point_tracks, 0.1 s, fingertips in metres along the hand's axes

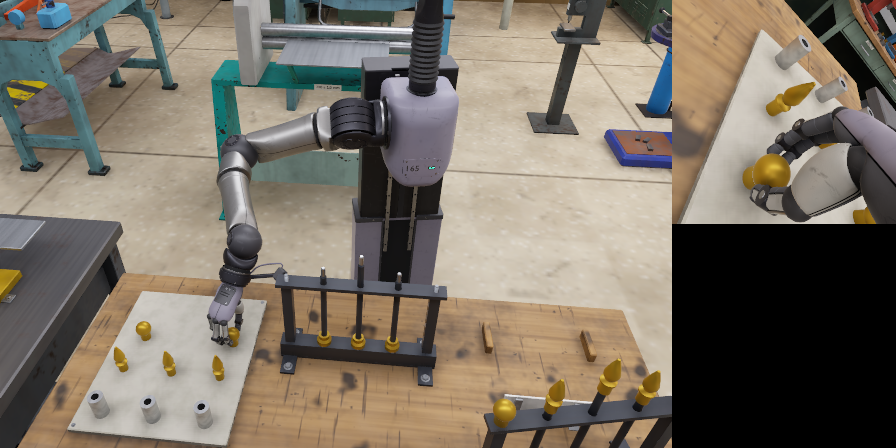R -219 231 1125, 0 79 61, -46 54 -70, 25, tips 13 18 104, 20 55 105, 5 56 105, -8 34 55. Base. Camera 906, 0 -79 -61
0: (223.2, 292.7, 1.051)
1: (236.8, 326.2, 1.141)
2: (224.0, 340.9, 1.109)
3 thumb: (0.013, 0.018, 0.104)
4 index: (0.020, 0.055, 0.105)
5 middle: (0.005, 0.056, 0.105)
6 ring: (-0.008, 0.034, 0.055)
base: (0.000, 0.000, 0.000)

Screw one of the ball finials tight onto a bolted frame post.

0: (223.2, 292.5, 1.051)
1: (234.5, 328.6, 1.135)
2: (226.3, 338.2, 1.115)
3 thumb: (0.015, 0.036, 0.100)
4 index: (0.019, 0.047, 0.103)
5 middle: (0.005, 0.048, 0.102)
6 ring: (-0.008, 0.034, 0.052)
